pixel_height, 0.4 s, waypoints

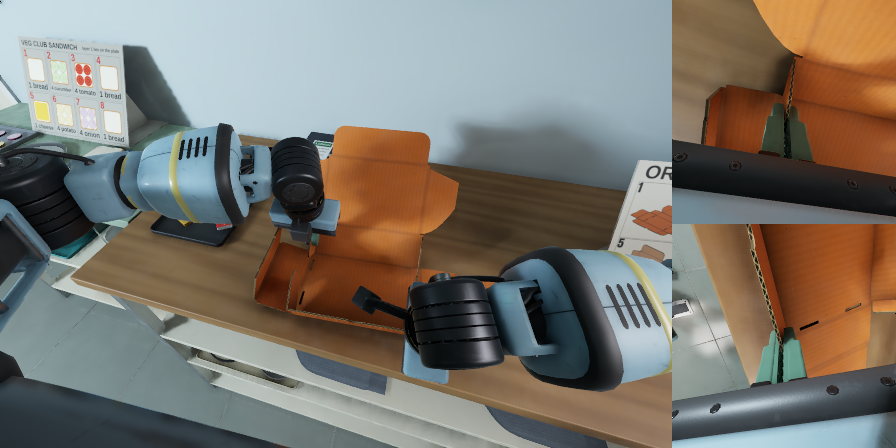R 122 443 192, 7 93 36, 18 -37 91, 2. L -49 426 379, 3 96 27, 98 3 -20, 3. Base. Camera 492, 0 71 70, 100 0 0

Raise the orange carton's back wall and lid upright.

R411331049501502499498 L310252052510501498503 B500500500
